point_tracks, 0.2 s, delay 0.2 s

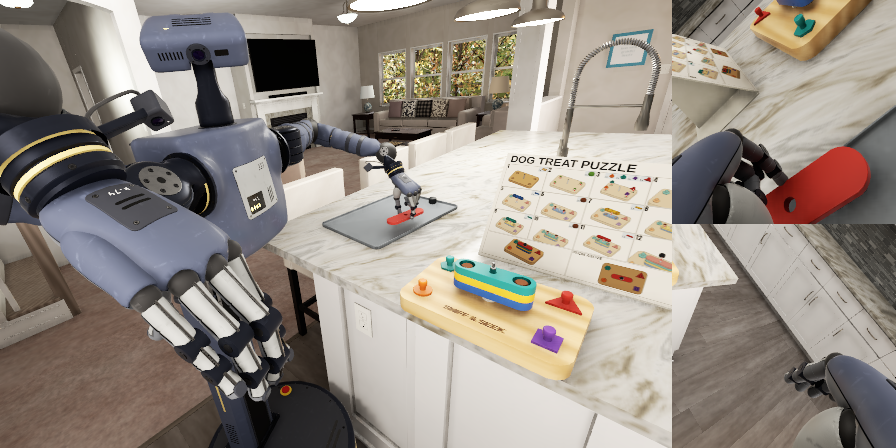R -97 91 254, 9 91 40, 94 6 -35, 96, tips 15 -12 123, 21 106 124, 4 106 125, -13 107 122, -28 104 102. L 241 -37 1113, 9 91 40, -57 -28 77, 25, tips 15 -19 124, 15 -75 125, 6 -44 67, -10 -40 59, -21 -40 53. Base. Camera 1409, -9 -91 -40
0: (165.7, 195.1, 0.206)
1: (157.5, 326.2, 0.274)
2: (275.9, 353.2, 0.234)
3: (0.015, -0.012, 0.123)
4: (0.021, 0.106, 0.124)
5: (0.004, 0.106, 0.125)
6: (-0.013, 0.107, 0.122)
7: (-0.028, 0.104, 0.102)
10: (404.4, 179.0, 1.065)
11: (399.9, 210.8, 1.130)
12: (409.5, 214.1, 1.096)
13: (0.015, -0.019, 0.124)
14: (0.015, -0.075, 0.125)
15: (0.006, -0.044, 0.067)
16: (-0.010, -0.040, 0.059)
17: (-0.021, -0.040, 0.053)
base: (0.000, 0.000, 0.000)

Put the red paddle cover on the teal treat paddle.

0: (166.0, 195.1, 0.206)
1: (157.7, 326.2, 0.274)
2: (276.1, 353.1, 0.234)
10: (422.3, 175.1, 0.981)
11: (417.2, 210.7, 1.039)
12: (426.0, 212.2, 1.021)
13: (0.015, -0.034, 0.122)
14: (0.016, -0.060, 0.122)
15: (0.006, -0.044, 0.063)
16: (-0.010, -0.041, 0.057)
17: (-0.021, -0.041, 0.051)
